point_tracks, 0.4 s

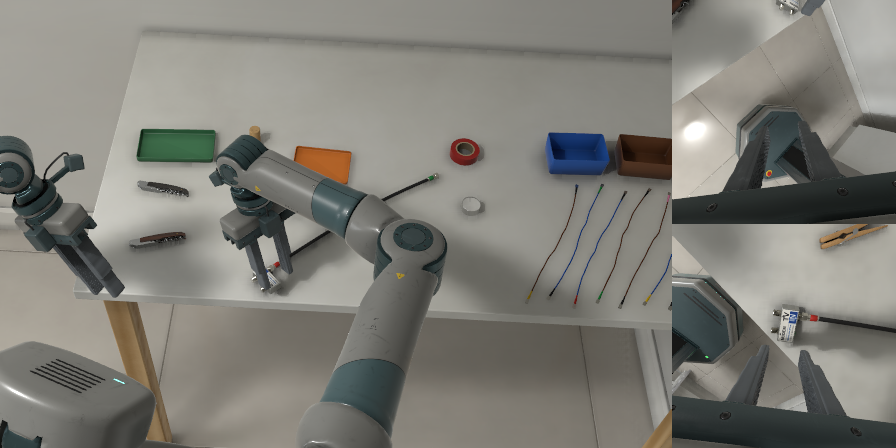R -112 91 1602, 16 75 64, 75 -52 42, 42. L -376 101 1423, 41 73 55, 78 4 -63, 40. Camera 1383, 4 -61 -79
0: (260.3, 223.7, 1.525)
1: (261.0, 281.9, 1.589)
2: (287.1, 263.7, 1.615)
10: (61.7, 232.0, 1.357)
11: (115.9, 286.7, 1.404)
12: (93.2, 283.7, 1.442)

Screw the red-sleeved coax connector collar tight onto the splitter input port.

0: (258.4, 200.0, 1.476)
1: (259.2, 261.1, 1.540)
2: (286.2, 242.8, 1.566)
10: (61.7, 232.0, 1.357)
11: (115.9, 286.8, 1.404)
12: (93.2, 283.7, 1.442)
